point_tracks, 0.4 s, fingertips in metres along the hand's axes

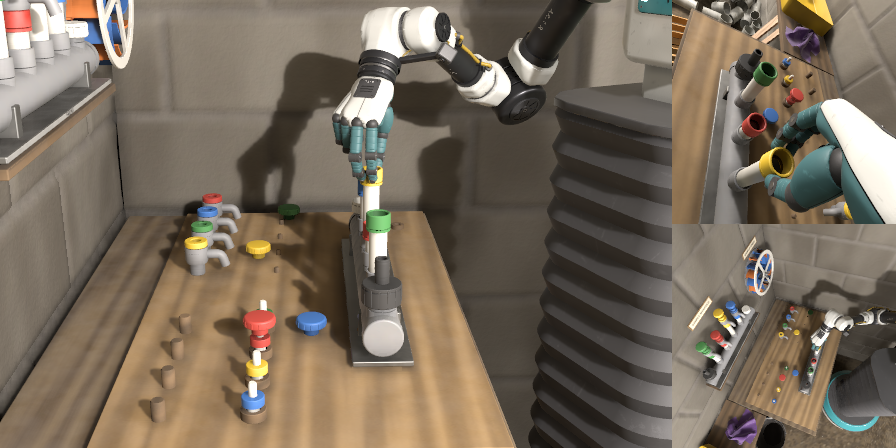R 54 -82 1288, 0 95 31, -40 28 -87, 24, tips 15 26 124, 25 65 126, 7 66 125, -10 43 56, -22 42 51. Base. Camera 552, 0 -94 -33
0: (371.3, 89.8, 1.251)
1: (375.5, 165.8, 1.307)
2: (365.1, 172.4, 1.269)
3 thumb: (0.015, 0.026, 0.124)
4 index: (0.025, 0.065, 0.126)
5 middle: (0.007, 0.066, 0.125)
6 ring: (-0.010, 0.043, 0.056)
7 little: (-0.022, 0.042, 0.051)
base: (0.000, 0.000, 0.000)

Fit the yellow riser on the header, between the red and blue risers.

0: (372.3, 100.9, 1.257)
1: (374.4, 177.1, 1.307)
2: (367.6, 181.7, 1.282)
3 thumb: (0.021, 0.067, 0.105)
4 index: (0.020, 0.040, 0.116)
5 middle: (0.005, 0.046, 0.116)
7 little: (-0.021, 0.042, 0.052)
